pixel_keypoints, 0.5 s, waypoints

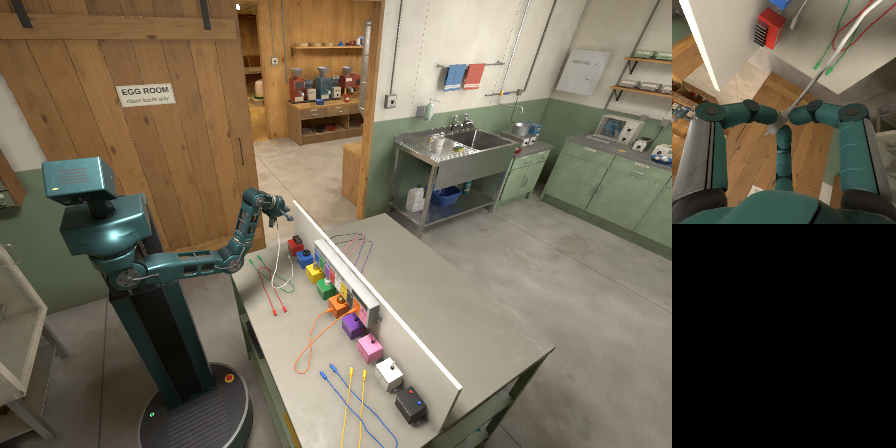R -274 -31 1375, -14 38 91, -91 30 -27, 15, tips 0 -17 136, 13 8 136, -13 7 136. Base. Camera 1943, 3 -83 -56

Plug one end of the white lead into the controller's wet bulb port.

R437446423441454434436455439t500504498i498497499m499498500 B500500500
